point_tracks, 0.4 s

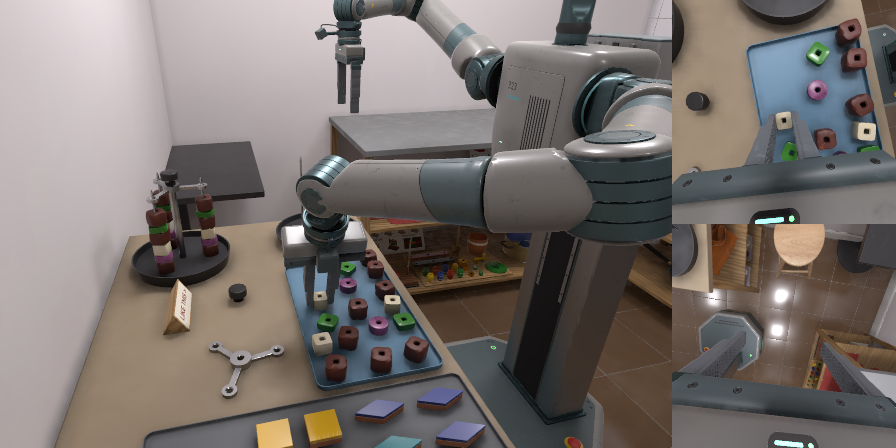R 35 -357 1309, 0 90 44, -25 -43 87, 128. L -29 130 794, -7 70 71, 98 -8 17, 26. Base. Camera 496, 1 -90 -44
0: (347.5, 60.3, 1.256)
1: (353.9, 108.1, 1.245)
2: (340.3, 98.5, 1.373)
10: (322.1, 251.4, 0.710)
11: (331.2, 293.8, 0.798)
12: (306.2, 296.4, 0.790)
base: (0.000, 0.000, 0.000)

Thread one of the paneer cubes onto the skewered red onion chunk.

0: (347.4, 60.3, 1.256)
1: (353.9, 108.0, 1.245)
2: (340.3, 98.5, 1.373)
10: (325.0, 212.7, 0.711)
11: (333.1, 259.3, 0.800)
12: (309.5, 261.6, 0.792)
